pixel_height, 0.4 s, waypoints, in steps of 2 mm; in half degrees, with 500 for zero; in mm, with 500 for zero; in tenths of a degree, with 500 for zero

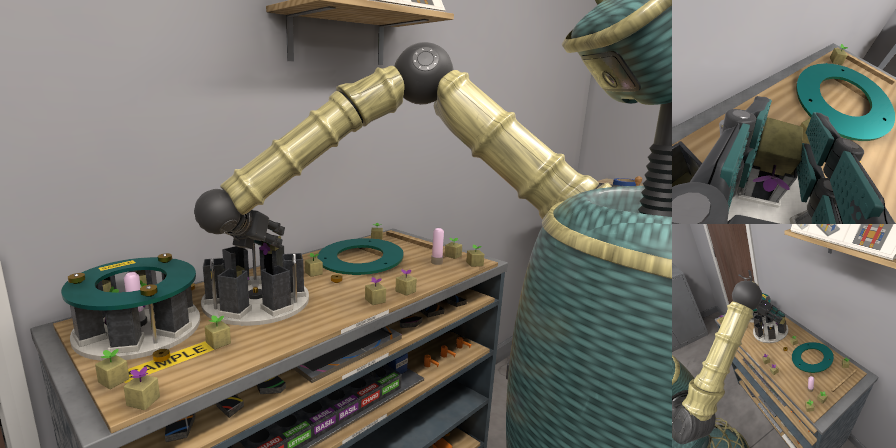R -160 336 1062, 29 47 83, 94 1 -34, 35. Base. Camera 1362, 0 28 96, 100 0 0

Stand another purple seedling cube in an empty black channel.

R268234513500500500512 B500500500
